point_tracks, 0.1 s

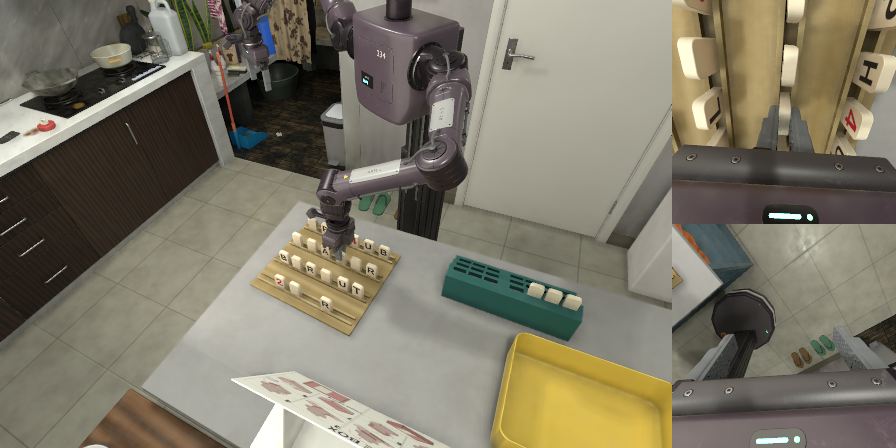R -264 -499 1345, 7 72 69, -55 -55 63, 110. L 14 95 1192, 6 72 69, 53 -61 59, 11. Base. Camera 943, -6 -72 -69
0: (252.2, 44.8, 1.263)
1: (267.7, 86.5, 1.305)
2: (252.0, 74.7, 1.386)
10: (337.4, 226.0, 1.109)
11: (342.2, 250.3, 1.201)
12: (337.0, 256.8, 1.183)
base: (0.000, 0.000, 0.000)

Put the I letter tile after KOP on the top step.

0: (252.2, 44.8, 1.263)
1: (267.7, 86.6, 1.305)
2: (252.0, 74.7, 1.386)
10: (337.1, 221.1, 1.096)
11: (341.0, 247.1, 1.185)
12: (337.6, 251.4, 1.173)
